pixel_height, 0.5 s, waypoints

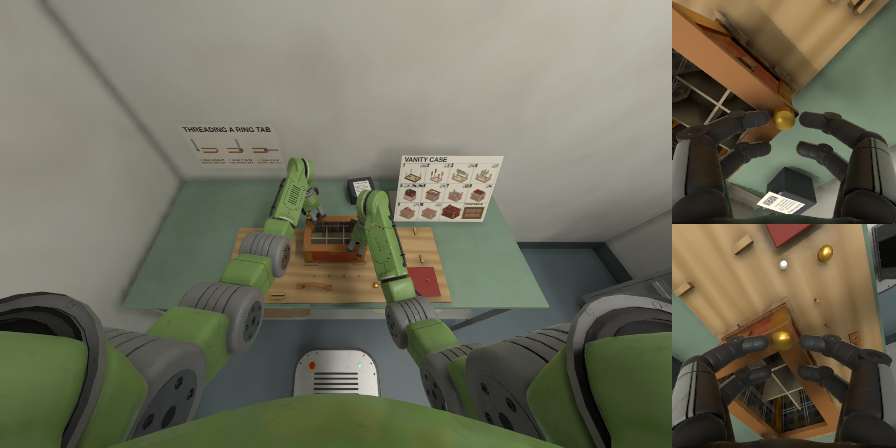R 88 740 401, -6 100 3, -45 0 -89, 29, tips 19 -22 131, 18 23 131, -18 22 131, -18 -22 131. L -99 743 540, 5 100 4, -65 1 76, 28, tips 19 22 130, 18 -22 131, -18 -21 130, -18 22 130. Base. Head 0 56. Camera 877, 0 83 56, 100 0 0

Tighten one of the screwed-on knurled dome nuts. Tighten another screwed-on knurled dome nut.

R359249136500373501501t500500500i500500499m500500500r500500500 L307213133500372501501t500500500i500499500m500499500r500500500 B500500500 E501500
